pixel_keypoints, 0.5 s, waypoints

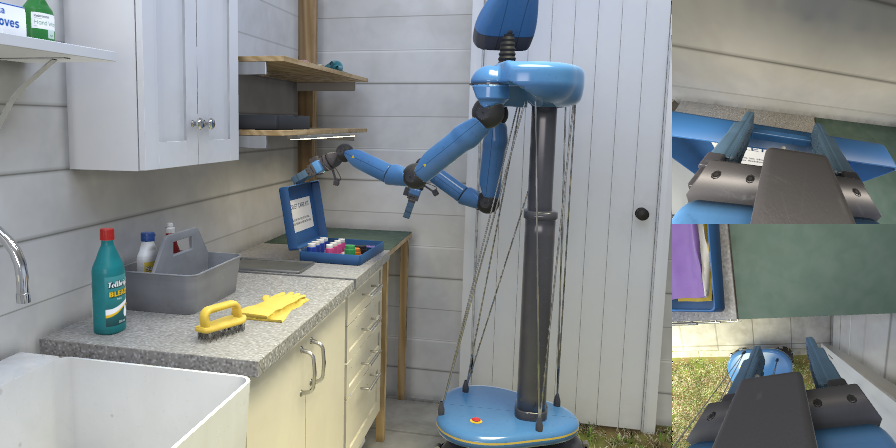R 312 -42 3203, -31 94 17, 13 -13 98, 60. L -150 -185 2984, -83 44 34, 32 -13 94, 82. Base. Camera 538, 1 -99 -14

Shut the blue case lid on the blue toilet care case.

R578446500 L487411500467430498459433502 B500500500
